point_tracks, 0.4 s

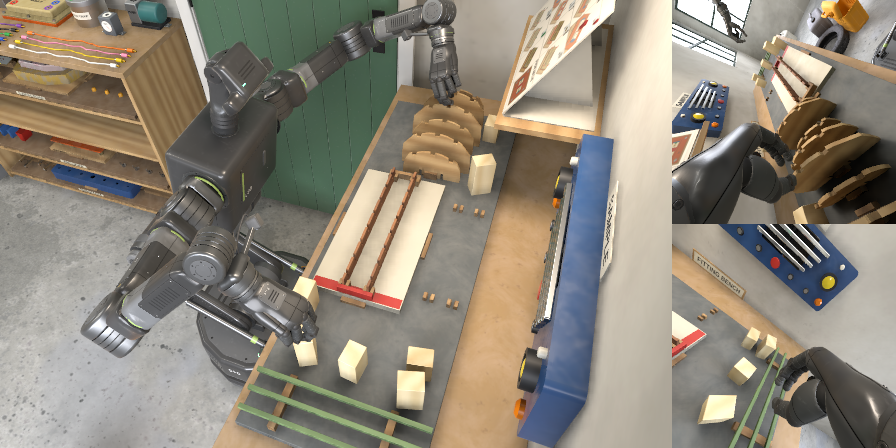R -72 187 939, 11 65 75, 92 22 -32, 16, tips 15 32 124, 24 62 125, 7 62 125, -10 40 66, -21 39 60. L 310 -348 1444, 46 69 57, 37 -73 58, 18, tips 15 -30 125, 24 -63 125, 6 -64 126, -10 -41 66, -22 -39 59. Base. Camera 1071, -8 -64 -76
0: (282.2, 290.6, 0.849)
1: (285.5, 325.2, 0.945)
2: (303.4, 330.8, 0.934)
3: (0.015, 0.032, 0.124)
4: (0.024, 0.062, 0.125)
5: (0.007, 0.062, 0.125)
6: (-0.010, 0.040, 0.066)
7: (-0.021, 0.039, 0.060)
10: (432.6, 58.4, 1.376)
11: (449.6, 92.2, 1.456)
12: (446.2, 100.3, 1.433)
13: (0.015, -0.030, 0.125)
14: (0.024, -0.063, 0.125)
15: (0.006, -0.064, 0.126)
16: (-0.010, -0.041, 0.066)
17: (-0.022, -0.039, 0.059)
base: (0.000, 0.000, 0.000)

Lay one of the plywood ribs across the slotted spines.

0: (281.9, 290.5, 0.849)
1: (285.4, 325.1, 0.945)
2: (303.1, 330.7, 0.934)
6: (-0.010, 0.041, 0.065)
7: (-0.021, 0.039, 0.059)
10: (432.5, 61.9, 1.385)
11: (449.5, 95.1, 1.464)
12: (446.1, 103.2, 1.442)
16: (-0.010, -0.041, 0.065)
17: (-0.021, -0.039, 0.059)
